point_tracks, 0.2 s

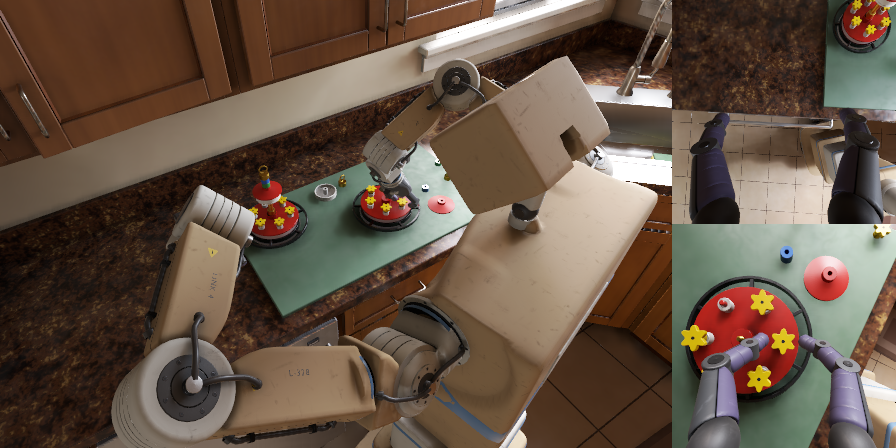R 187 -65 1243, 31 34 88, 81 38 -44, 35, tips 0 -26 146, 0 25 147. L -238 102 798, -24 36 90, 81 -44 39, 126, tips 0 75 146, 0 -74 147. Base. Camera 917, -4 -71 -70
0: (392.9, 181.7, 1.137)
1: (392.9, 196.4, 1.255)
2: (409.9, 203.4, 1.231)
3: (0.000, -0.026, 0.146)
4: (0.000, 0.025, 0.147)
10: (201.6, 260.1, 0.690)
11: (240.0, 260.3, 0.826)
12: (165.2, 299.6, 0.769)
13: (0.000, 0.075, 0.146)
14: (0.000, -0.074, 0.147)
base: (0.000, 0.000, 0.000)

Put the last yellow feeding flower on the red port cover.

0: (403.8, 174.1, 1.129)
1: (400.7, 190.8, 1.247)
2: (418.8, 196.2, 1.226)
4: (0.000, 0.024, 0.147)
10: (201.4, 260.2, 0.690)
11: (239.8, 260.4, 0.826)
12: (165.0, 299.6, 0.769)
